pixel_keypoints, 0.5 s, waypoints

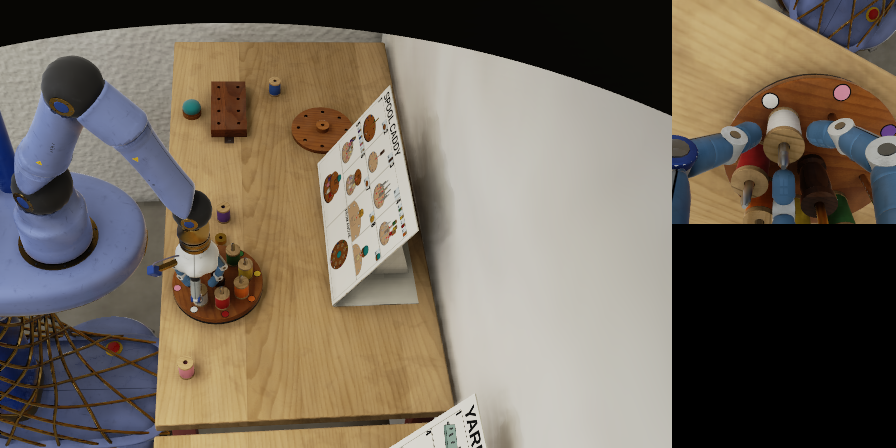R -285 130 1714, -7 62 78, -2 -78 62, 38, tips 0 -27 146, 24 14 147, -24 13 147. Base. Camera 1512, 7 -62 -78

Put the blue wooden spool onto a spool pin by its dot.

R356484478358557478362520480t500497500i502502500m498502500
